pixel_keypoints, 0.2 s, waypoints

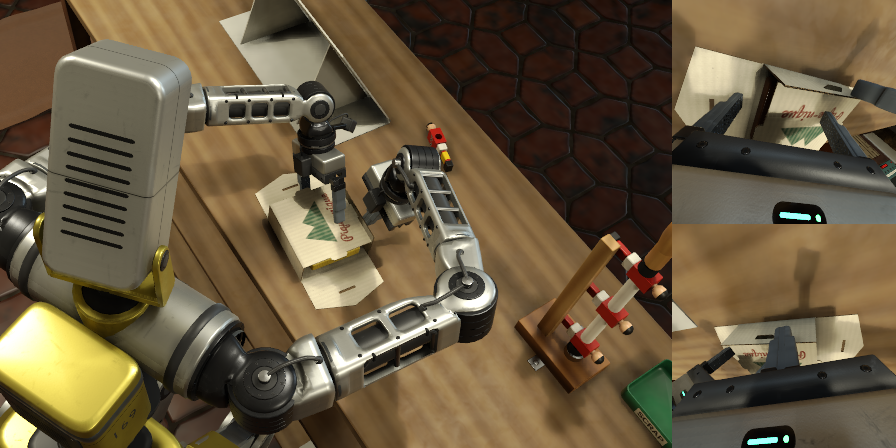R 63 -11 1464, -33 41 85, 43 87 -25, 0. L -27 -40 1502, 5 83 55, 55 44 -71, 108. Base. Camera 1284, 10 -53 -84

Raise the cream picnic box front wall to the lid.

R558448501529482501534500500 L479389508503495504465453508 B500500500
